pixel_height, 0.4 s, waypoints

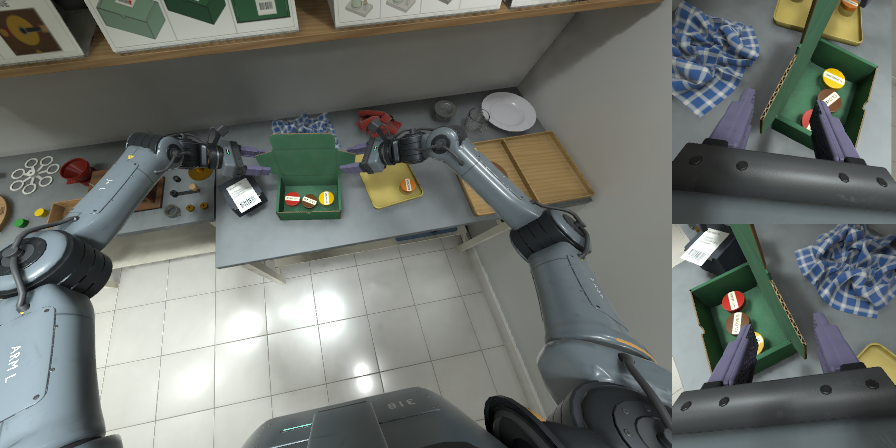R 40 587 445, -78 57 26, 31 0 95, 60. L -231 587 437, 76 58 30, 37 0 -93, 60. Base. Camera 755, 0 93 36, 100 0 0

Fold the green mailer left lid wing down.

R347159167500500500494 L263161167500500500494
